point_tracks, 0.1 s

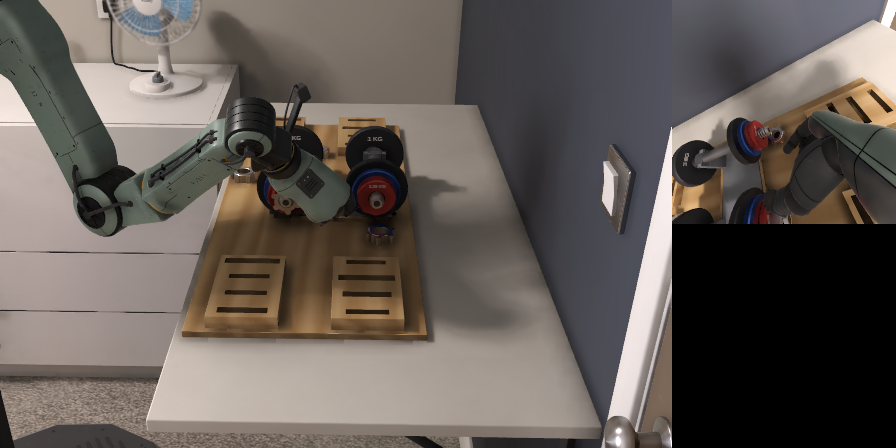R -20 -54 1385, -1 8 100, 75 66 -4, 44, tips 20 13 148, 20 99 150, 8 53 90, -13 48 80. Base. Camera 738, 1 -88 -48
0: (323.2, 182.3, 1.266)
1: (309.2, 179.2, 1.387)
2: (337.2, 203.4, 1.384)
3: (0.020, 0.013, 0.148)
4: (0.020, 0.099, 0.150)
5: (0.008, 0.053, 0.090)
6: (-0.013, 0.048, 0.080)
base: (0.000, 0.000, 0.000)

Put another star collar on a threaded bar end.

0: (330.7, 180.3, 1.265)
1: (314.5, 184.6, 1.386)
2: (344.7, 206.2, 1.381)
4: (0.019, 0.099, 0.150)
6: (-0.013, 0.048, 0.079)
